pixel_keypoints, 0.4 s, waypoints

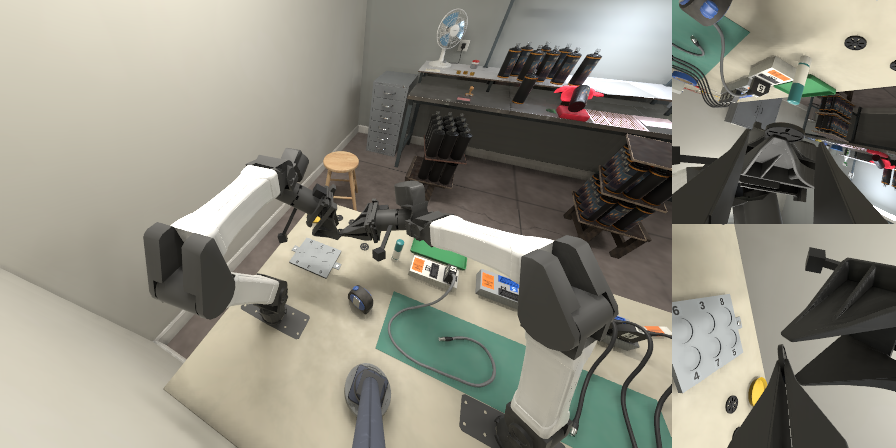R 23 26 617, -90 4 42, -33 -71 -62, 3. L -3 16 616, 84 40 38, -3 -65 76, 55. Camera 1445, 0 -68 -74

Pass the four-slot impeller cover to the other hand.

R548515509508519520506513530 L446464485486476500489500501
